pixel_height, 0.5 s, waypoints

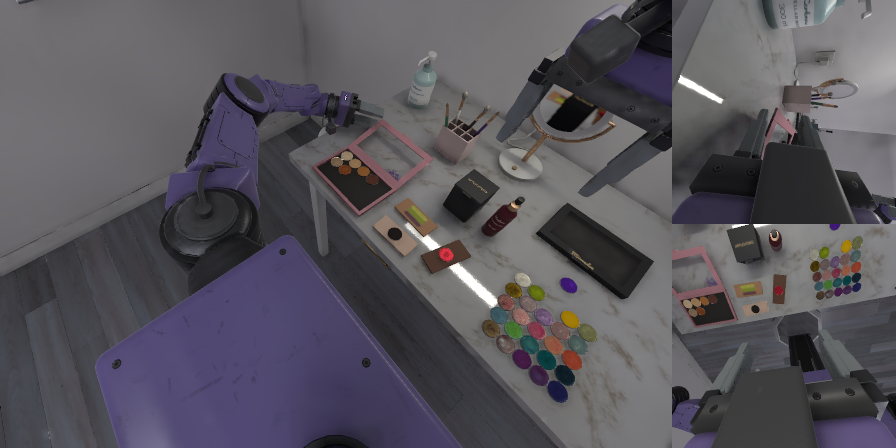R 243 224 219, 0 100 0, 62 0 -78, 94. L 122 542 674, 97 23 -9, 20 -94 -26, 44. Camera 596, 0 87 49, 100 0 0

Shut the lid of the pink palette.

R550153373 L370110100560532476500
